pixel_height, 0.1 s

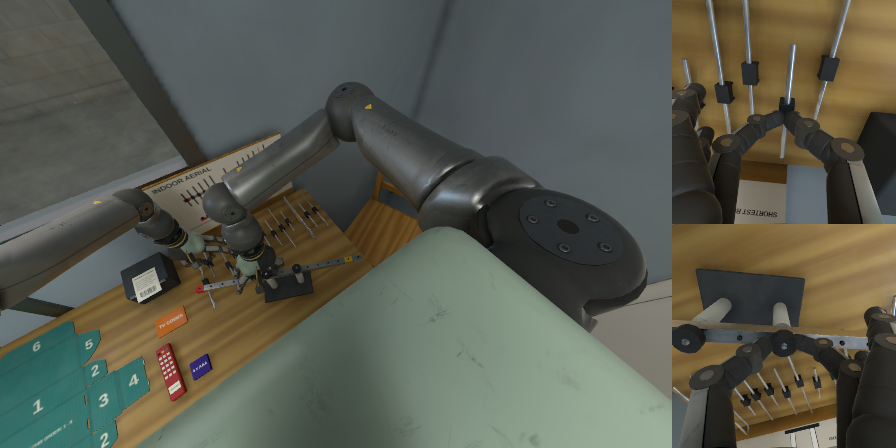R -204 630 230, -5 100 -2, -93 -6 -37, 19, tips 0 -20 144, 23 80 145, 0 17 146, -23 79 144. L -431 697 302, 5 100 3, -80 6 -60, 0, tips 0 9 144, 23 -78 145, 0 -7 147, -23 -78 145. Base. Camera 760, 0 84 54, 100 0 0

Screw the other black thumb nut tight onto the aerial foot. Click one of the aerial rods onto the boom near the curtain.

R265273132500522500481t500529485i500500500m500460475r500500500 L205259064t500481490i500500500m500527483r500500500 B500500500
